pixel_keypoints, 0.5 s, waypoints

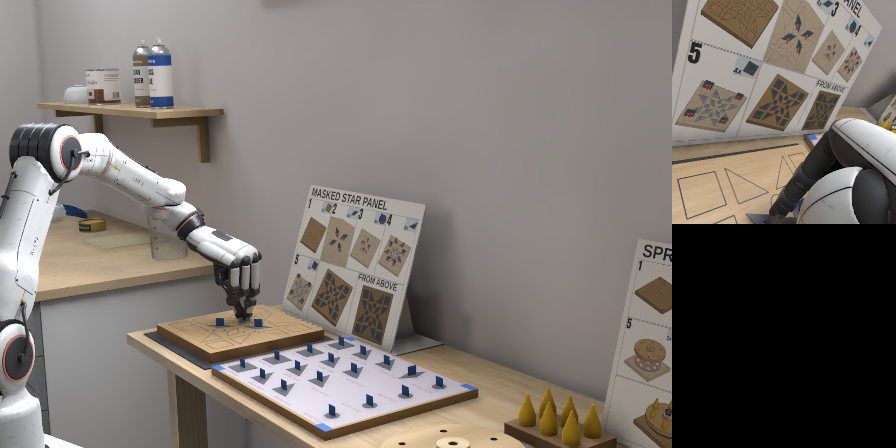R -197 181 2002, 14 98 15, 94 -9 -32, 0, tips 22 56 176, 24 73 178, 9 64 90, -14 60 80, -31 60 73. Base. Camera 563, -3 -99 -17

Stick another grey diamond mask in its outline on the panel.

R399547500t500501499i500500500m500500499r500501499l501500501 B500500500
